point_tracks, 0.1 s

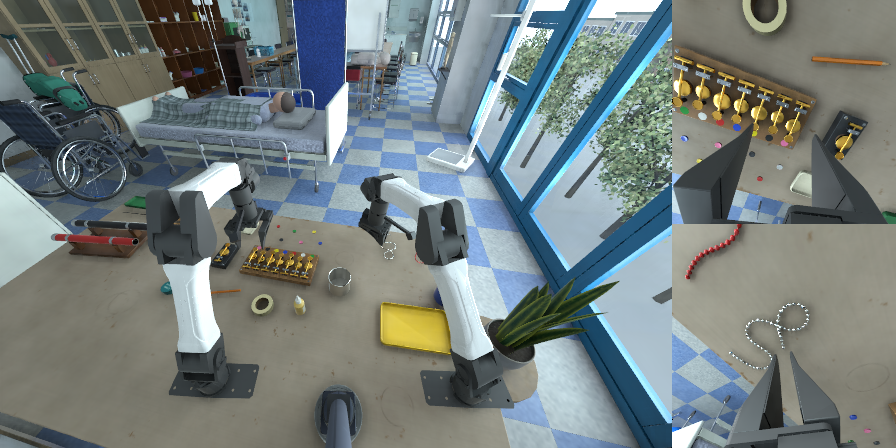R 172 66 834, -4 67 74, -55 61 -57, 16. L -274 70 725, 2 77 63, -100 -1 5, 75. Camera 651, 0 -73 -68
0: (388.4, 218.6, 0.745)
1: (383.6, 237.6, 0.844)
2: (379.4, 244.0, 0.824)
10: (238.8, 214.9, 0.649)
11: (235.3, 244.4, 0.728)
12: (264.2, 244.9, 0.723)

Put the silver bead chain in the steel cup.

0: (387.6, 220.4, 0.753)
1: (383.1, 239.2, 0.852)
2: (378.9, 245.6, 0.831)
